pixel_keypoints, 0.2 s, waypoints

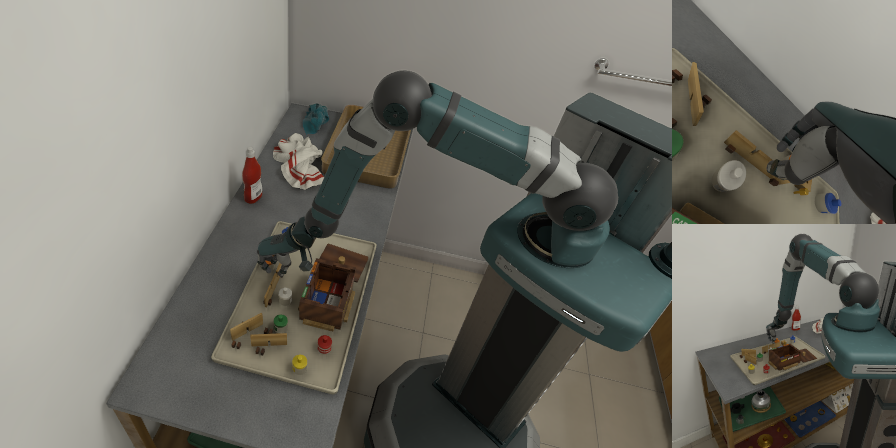R -156 118 1241, -5 68 73, -96 -24 15, 8, tips 15 31 124, 16 63 125, 6 43 74. Base. Camera 1047, 6 -71 -70

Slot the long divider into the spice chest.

R436522499442569500434566499t500500500i500500500m500500500 B500500500
